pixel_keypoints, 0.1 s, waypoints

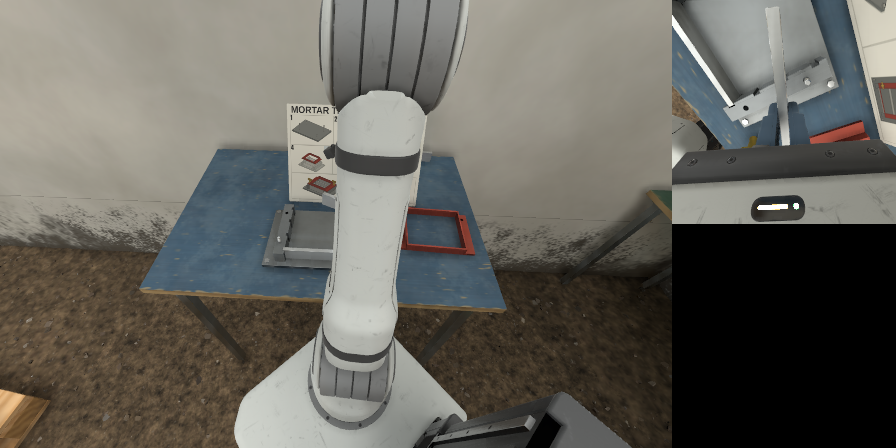R 51 -43 749, -8 64 76, 41 -67 61, 10. Base. Head -40 50. Camera 670, 0 -65 -76

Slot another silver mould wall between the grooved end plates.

R498436490496491495497483488 B500500500 E501500
